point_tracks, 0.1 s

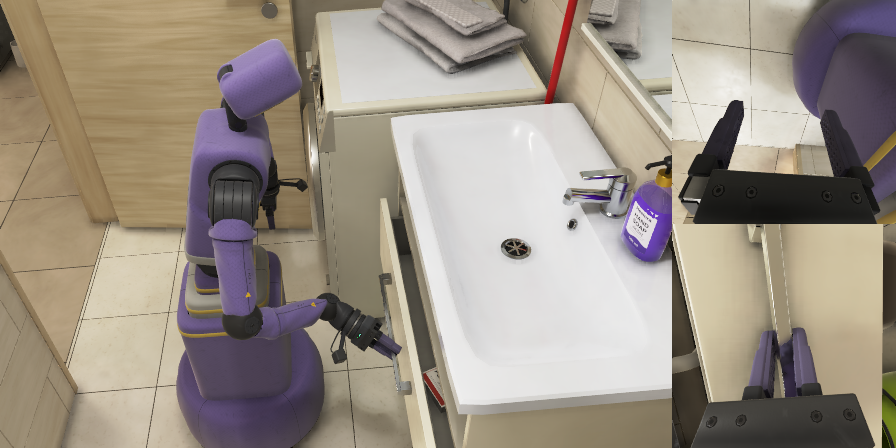R 129 285 1432, 83 55 -11, -39 70 60, 15. L -185 -22 1842, 5 74 67, 7 67 -74, 68. Camera 1299, -5 -74 -67
0: (347.8, 320.2, 1.444)
1: (395.8, 345.8, 1.421)
2: (389.0, 354.8, 1.442)
10: (266.1, 182.8, 1.762)
11: (270.9, 225.6, 1.809)
12: (271.1, 205.5, 1.875)

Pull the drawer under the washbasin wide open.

0: (328.0, 322.0, 1.443)
1: (374.1, 349.8, 1.425)
2: (370.3, 355.0, 1.437)
10: (265.7, 182.8, 1.761)
11: (270.5, 225.6, 1.809)
12: (270.7, 205.5, 1.874)
